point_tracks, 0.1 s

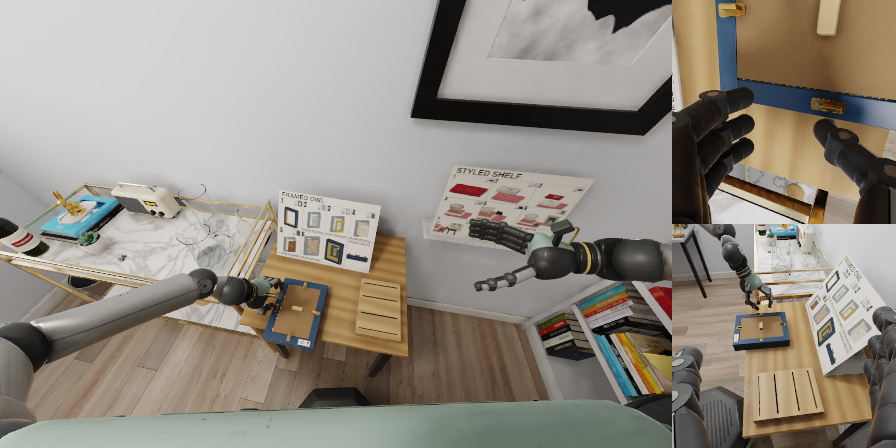R 315 67 494, -90 2 44, 27 -77 58, 126, tips 0 -75 145, 23 74 147, 0 74 147, -23 74 147. L -228 259 815, 22 35 91, -19 93 -31, 46, tips 0 33 145, 23 -31 146, 0 -31 147, -23 -31 147. Base. Camera 843, 0 -66 -75
0: (551.3, 256.0, 0.441)
1: (482.6, 284.3, 0.451)
2: (475.8, 227.5, 0.536)
3: (0.000, -0.075, 0.145)
4: (0.023, 0.074, 0.147)
5: (0.000, 0.074, 0.147)
6: (-0.023, 0.074, 0.147)
10: (253.6, 292.3, 0.705)
11: (269.3, 304.2, 0.804)
12: (274.3, 285.4, 0.825)
13: (0.000, 0.033, 0.145)
14: (0.023, -0.031, 0.146)
15: (0.000, -0.031, 0.147)
16: (-0.023, -0.031, 0.147)
base: (0.000, 0.000, 0.000)

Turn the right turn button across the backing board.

0: (551.1, 255.6, 0.442)
1: (482.5, 283.9, 0.452)
2: (475.7, 227.4, 0.537)
10: (256.6, 294.4, 0.711)
11: (271.8, 306.1, 0.809)
12: (276.7, 287.3, 0.830)
13: (0.000, 0.032, 0.145)
14: (0.023, -0.031, 0.147)
16: (-0.023, -0.032, 0.146)
